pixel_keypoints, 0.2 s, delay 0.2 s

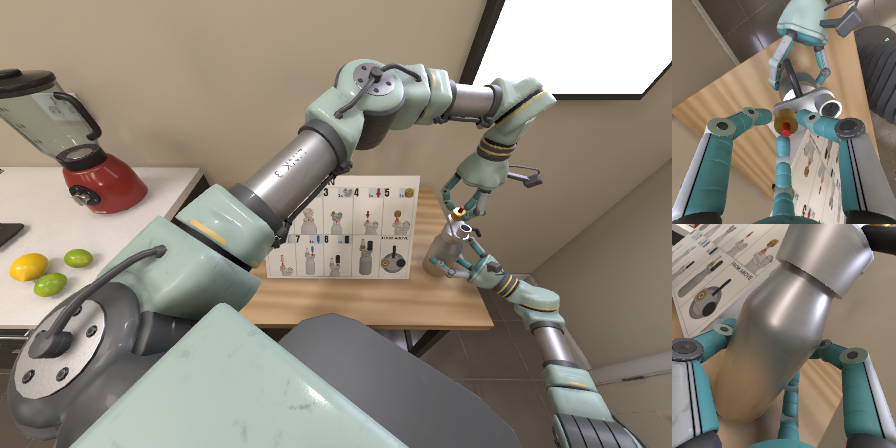R 317 70 655, -71 -52 47, 70 -51 50, 62, tips 0 -61 146, 16 22 142, -18 23 143. L 311 -38 555, 1 68 73, 2 73 -68, 31, tips 0 25 147, 22 -12 147, -18 -12 146. Base. Head 33 47. Camera 1424, 0 -68 -73

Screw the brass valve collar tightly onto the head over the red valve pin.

R648574504601547510611527498t500528498i499482497m498482498 L648412496637480514612471481t500501500i501500500m498499501 B500500500
